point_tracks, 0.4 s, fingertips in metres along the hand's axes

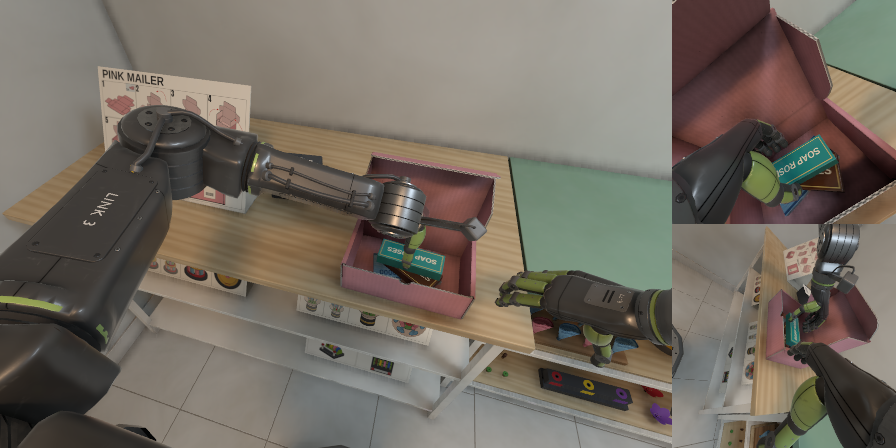R 316 157 474, 9 57 82, -73 -52 44, 96, tips 15 -22 117, 21 116 118, 3 116 119, -12 117 115, -28 113 96. L 150 48 624, 8 70 71, -36 68 -63, 57, tips 14 -11 125, 21 -82 126, 4 -82 125, -13 -83 122, -27 -84 109. Base. Head 16 47. Camera 570, 0 -68 -73
0: (591.1, 297.3, 0.376)
1: (586.7, 354.5, 0.448)
2: (507.5, 303.1, 0.499)
3 thumb: (0.015, -0.022, 0.117)
4 index: (0.021, 0.116, 0.118)
5 middle: (0.003, 0.116, 0.119)
6 ring: (-0.012, 0.117, 0.115)
7 little: (-0.028, 0.113, 0.096)
10: (417.0, 202.4, 0.539)
11: (406.2, 262.1, 0.600)
12: (414.5, 233.8, 0.648)
13 thumb: (0.014, -0.011, 0.125)
14 index: (0.021, -0.082, 0.126)
15 middle: (0.004, -0.082, 0.125)
16 ring: (-0.013, -0.083, 0.122)
17 little: (-0.027, -0.084, 0.109)
base: (0.000, 0.000, 0.000)
head: (0.279, 0.820)

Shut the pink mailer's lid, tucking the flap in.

0: (591.1, 297.3, 0.376)
1: (586.8, 354.5, 0.448)
2: (507.6, 303.1, 0.499)
5 middle: (0.004, 0.117, 0.119)
7 little: (-0.028, 0.114, 0.096)
10: (420.4, 190.6, 0.503)
11: (408.2, 256.8, 0.562)
12: (417.4, 224.9, 0.614)
13 thumb: (0.015, -0.007, 0.125)
14 index: (0.021, -0.086, 0.125)
15 middle: (0.004, -0.086, 0.125)
16 ring: (-0.013, -0.087, 0.122)
17 little: (-0.027, -0.088, 0.109)
head: (0.277, 0.820)
